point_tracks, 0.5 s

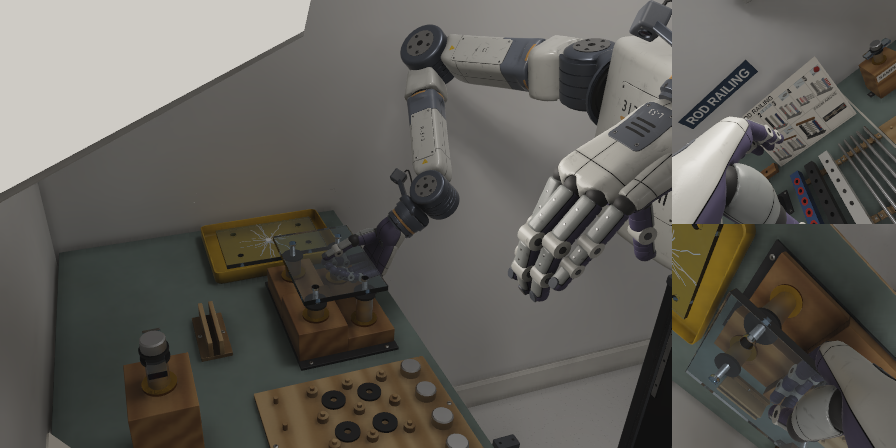R -11 64 1232, -95 22 -24, 3 78 62, 4, tips 16 39 124, 20 59 126, 4 58 125, -12 57 121, -27 56 109. L 206 29 560, 0 87 50, 96 -15 26, 96, tips 15 12 123, 21 -106 124, 4 -106 125, -13 -107 122, -28 -104 102. Base. Camera 1596, 0 -87 -50
0: (390.0, 243.5, 1.260)
1: (328.7, 253.3, 1.224)
2: (329.1, 263.4, 1.239)
3: (0.016, 0.039, 0.124)
4: (0.020, 0.059, 0.126)
5: (0.004, 0.058, 0.125)
6: (-0.012, 0.057, 0.121)
7: (-0.027, 0.056, 0.109)
10: (615.5, 121.5, 0.499)
11: (643.5, 247.1, 0.575)
12: (522.8, 269.4, 0.545)
13: (0.015, 0.012, 0.123)
14: (0.021, -0.106, 0.124)
15: (0.004, -0.106, 0.125)
16: (-0.013, -0.107, 0.122)
17: (-0.028, -0.104, 0.102)
base: (0.000, 0.000, 0.000)

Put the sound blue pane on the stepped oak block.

0: (390.0, 252.3, 1.270)
1: (329.2, 263.1, 1.235)
2: (329.5, 271.2, 1.247)
3: (0.015, 0.056, 0.118)
4: (0.020, 0.041, 0.119)
5: (0.005, 0.052, 0.122)
6: (-0.012, 0.055, 0.120)
7: (-0.027, 0.055, 0.109)
10: (617.2, 121.5, 0.499)
11: (644.9, 247.3, 0.574)
12: (524.2, 269.4, 0.545)
